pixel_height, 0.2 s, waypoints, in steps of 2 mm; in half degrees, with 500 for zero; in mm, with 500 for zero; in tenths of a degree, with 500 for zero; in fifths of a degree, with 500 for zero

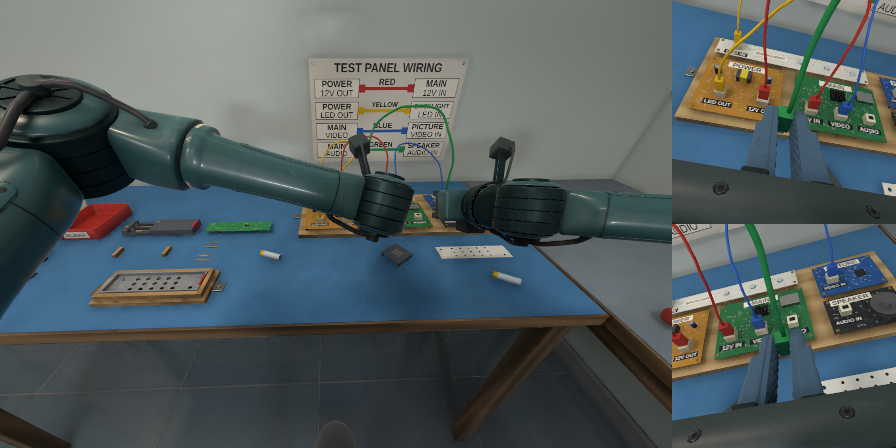R 220 241 431, -2 45 89, 100 0 2, 12. L 52 235 429, 0 45 89, 100 0 1, 12. Base. Head 0 34. Camera 1182, 0 56 83, 100 0 0

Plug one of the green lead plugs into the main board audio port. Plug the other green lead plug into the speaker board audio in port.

R444201471500499500488 L361199473500500500488 B508466499 E499500
